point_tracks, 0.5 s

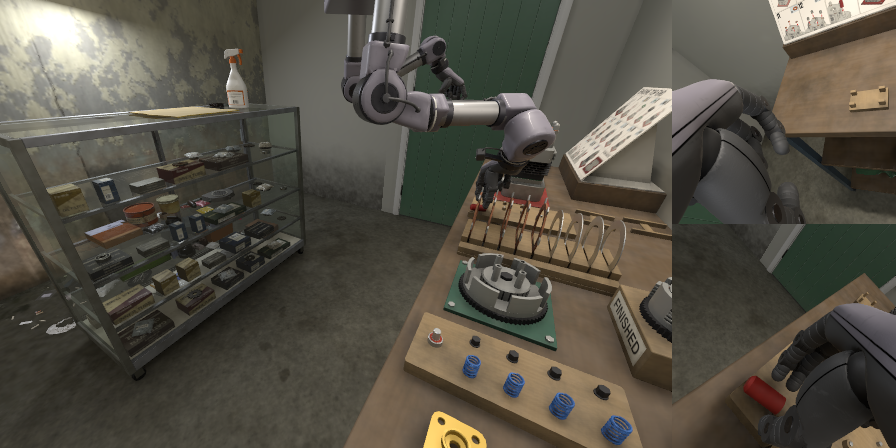R 404 -66 765, 0 87 49, 20 -48 85, 31, tips 15 24 124, 23 70 126, 5 70 125, -11 40 66, -27 38 59. L 457 -476 1124, -1 89 46, -99 4 -10, 13, tips 15 -27 109, 23 -66 110, 5 -43 74, -11 -40 66, -27 -37 59. Base. Camera 1143, 1 -89 -46
0: (495.2, 155.6, 0.706)
1: (485.4, 203.0, 0.743)
2: (480.6, 195.3, 0.787)
3: (0.015, 0.024, 0.124)
4: (0.023, 0.070, 0.126)
5: (0.005, 0.070, 0.125)
6: (-0.011, 0.040, 0.066)
7: (-0.027, 0.038, 0.059)
10: (455.1, 70.5, 1.069)
11: (445.0, 104.5, 1.123)
12: (452.8, 104.5, 1.126)
13: (0.015, -0.027, 0.109)
14: (0.023, -0.066, 0.110)
15: (0.005, -0.043, 0.074)
16: (-0.011, -0.040, 0.066)
17: (-0.027, -0.037, 0.059)
base: (0.000, 0.000, 0.000)

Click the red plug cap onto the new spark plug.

0: (487.4, 162.1, 0.729)
1: (478.0, 207.8, 0.767)
2: (474.3, 200.1, 0.810)
4: (0.022, 0.070, 0.125)
10: (455.0, 70.5, 1.069)
11: (444.9, 104.5, 1.123)
12: (452.8, 104.5, 1.126)
13: (0.015, -0.027, 0.108)
16: (-0.012, -0.040, 0.065)
17: (-0.027, -0.038, 0.059)
